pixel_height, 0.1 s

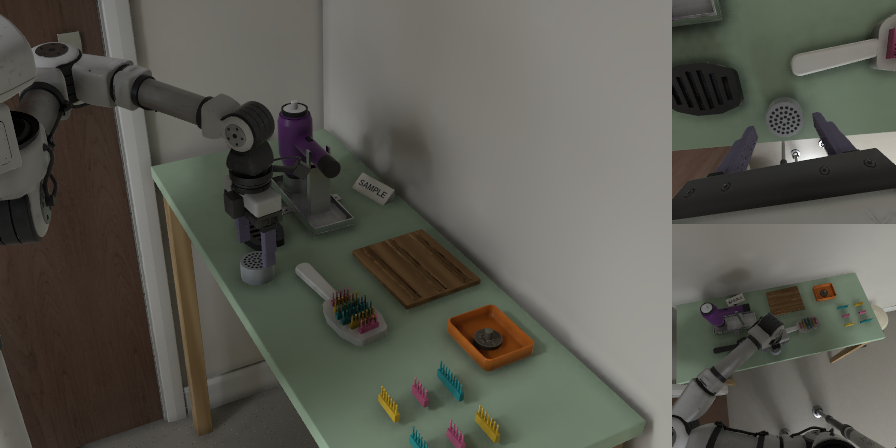R -135 770 1130, 0 100 0, 55 0 -83, 77. Base. Camera 829, 0 54 84, 100 0 0

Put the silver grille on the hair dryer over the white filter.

R256253045500500500495 B500500500
